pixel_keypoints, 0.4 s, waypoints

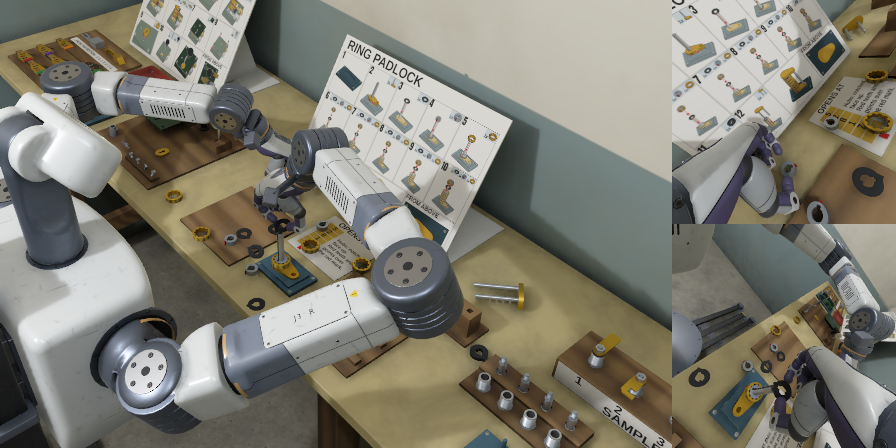R -92 4 1329, 12 73 67, -78 -35 52, 14, tips 18 26 107, 18 66 108, 6 45 64, -10 42 58, -21 41 52. L -84 -60 1528, 3 85 52, -96 17 -21, 20, tips 16 -23 106, 17 -71 108, 6 -44 74, -10 -40 67, -22 -40 59. Base. Camera 952, 1 -77 -64

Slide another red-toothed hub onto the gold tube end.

R432430497448512499440506494t500503498i500495498m500500500r500500500l500500500 L454375501447458501469453502t500500500i500500500m500501500r500500500l500500500 B500500500
